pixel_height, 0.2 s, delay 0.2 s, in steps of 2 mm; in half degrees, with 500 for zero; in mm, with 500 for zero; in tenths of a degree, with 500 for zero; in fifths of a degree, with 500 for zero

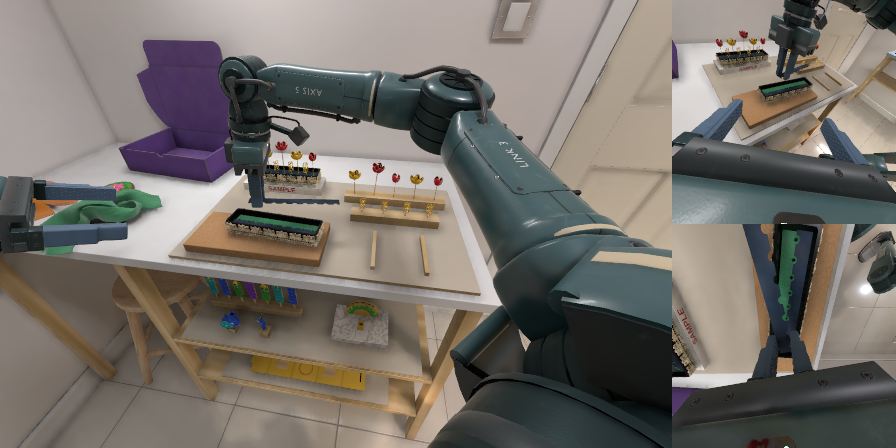R -154 277 456, -8 100 -2, 9 -1 -100, 18. L -317 212 312, 71 38 59, 63 0 -77, 110. Base. Head -35 37. Camera 1184, 0 60 80, 100 0 0

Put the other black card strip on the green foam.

R241195451500536500499 L109210486 B500500500
